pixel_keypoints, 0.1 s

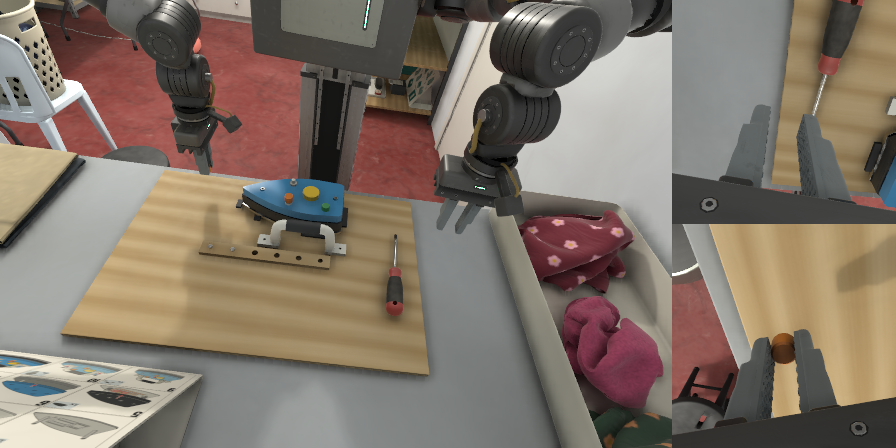R -294 -132 747, -11 65 75, -6 75 -66, 16. L 197 -1 566, -11 65 75, -98 -21 3, 22. Camera 1367, 11 -65 -75

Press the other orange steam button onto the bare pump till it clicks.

R388341484397406482393419490 L644418500601494500625502500
